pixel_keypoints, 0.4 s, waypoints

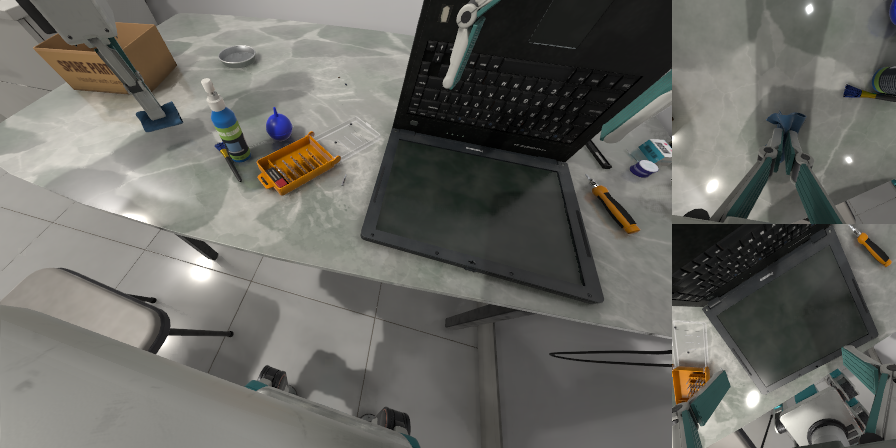R 197 -124 239, 1 50 87, 81 50 -30, 144. L -348 -221 425, 0 50 86, 50 75 -44, 5. Camera 319, 0 -50 -87

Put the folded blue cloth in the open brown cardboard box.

R822097504607289504774372499 L187113457276234491270230478
